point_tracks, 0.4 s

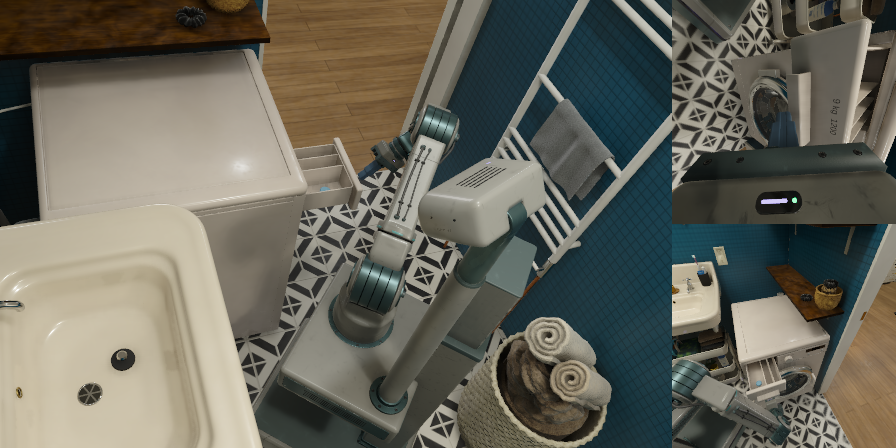R 82 -149 1765, -77 54 32, -54 -30 -79, 0. Camera 2016, 17 -59 -79
0: (393.5, 151.2, 1.726)
1: (363.4, 175.4, 1.772)
2: (360.1, 173.0, 1.757)

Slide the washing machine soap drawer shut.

0: (372.3, 154.3, 1.704)
1: (342.5, 178.7, 1.751)
2: (338.9, 176.3, 1.735)
